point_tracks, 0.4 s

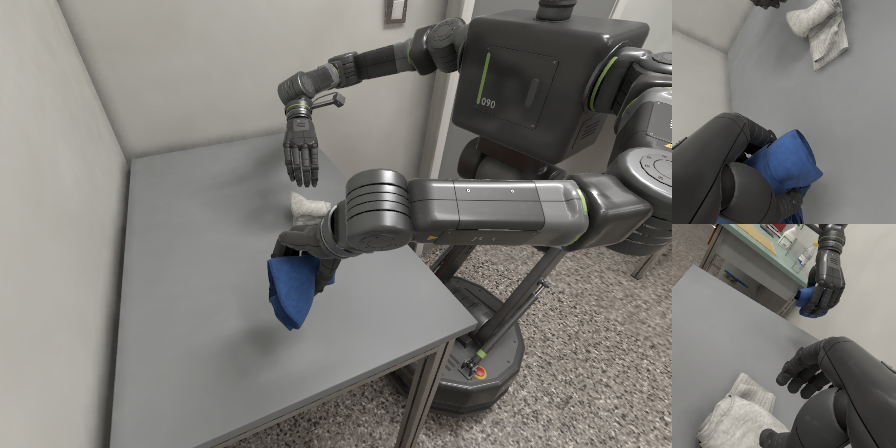R -59 -108 798, 5 93 36, 12 35 -93, 45, tips 15 17 124, 21 77 125, 4 77 125, -12 78 122, -27 79 109. L -46 94 531, -26 84 47, 49 54 -69, 16, tips 15 -32 124, 21 -63 125, 4 -63 125, -12 -58 122, -27 -60 110. Base. Camera 707, 0 -78 -62
0: (306.0, 124.5, 0.756)
1: (309.2, 174.2, 0.829)
2: (310.6, 180.3, 0.768)
3: (0.015, 0.017, 0.124)
4: (0.021, 0.077, 0.125)
5: (0.004, 0.077, 0.125)
6: (-0.012, 0.078, 0.122)
7: (-0.027, 0.079, 0.109)
10: (325.1, 217.8, 0.474)
11: (311.1, 290.3, 0.519)
12: (301.2, 275.3, 0.543)
13: (0.015, -0.032, 0.124)
14: (0.021, -0.063, 0.125)
15: (0.004, -0.063, 0.125)
16: (-0.012, -0.058, 0.122)
17: (-0.027, -0.060, 0.110)
base: (0.000, 0.000, 0.000)

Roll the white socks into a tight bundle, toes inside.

0: (306.4, 128.2, 0.762)
1: (309.5, 177.0, 0.836)
2: (310.6, 183.5, 0.775)
10: (325.0, 218.0, 0.474)
11: (310.8, 290.2, 0.519)
12: (301.3, 275.7, 0.543)
13: (0.015, -0.033, 0.124)
14: (0.021, -0.062, 0.125)
16: (-0.012, -0.059, 0.122)
